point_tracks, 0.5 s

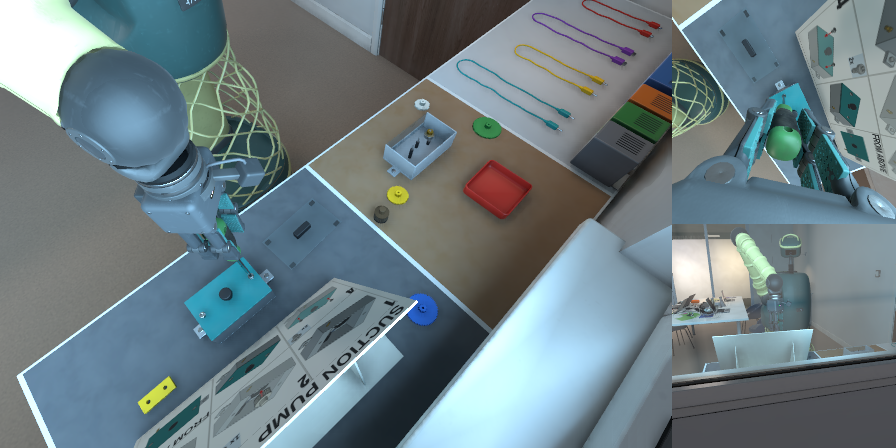R -161 18 468, 2 47 88, -2 88 -47, 31. Camera 645, -1 -46 -89
0: (184.8, 188.2, 0.362)
1: (223.4, 220.0, 0.480)
2: (216.7, 252.9, 0.456)

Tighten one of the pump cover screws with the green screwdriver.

0: (186.6, 188.7, 0.364)
1: (234.9, 229.9, 0.475)
2: (206.6, 242.1, 0.466)
